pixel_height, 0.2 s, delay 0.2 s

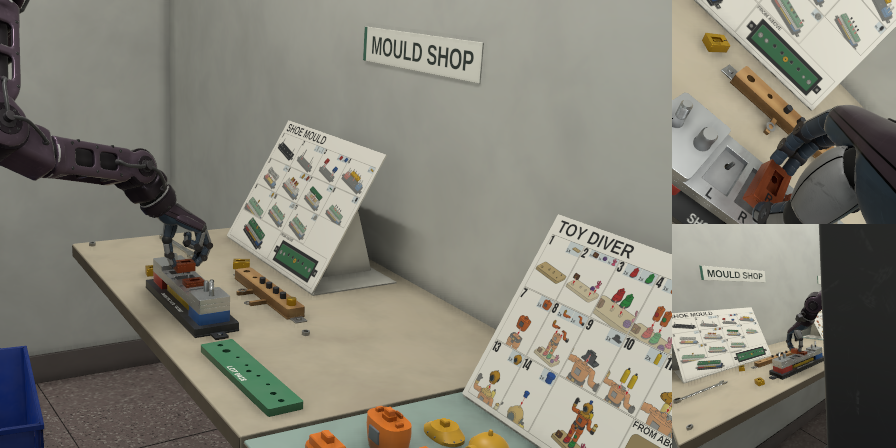R -250 508 1556, 0 100 0, 87 0 49, 30, tips 13 17 105, 20 59 105, 6 59 105, -9 35 47, -18 35 43. Base. Camera 594, 1 27 96, 100 -4 0

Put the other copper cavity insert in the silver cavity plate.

R185263078503498507485t500509498i499496499m500496499r500500500l500500500 B500500500
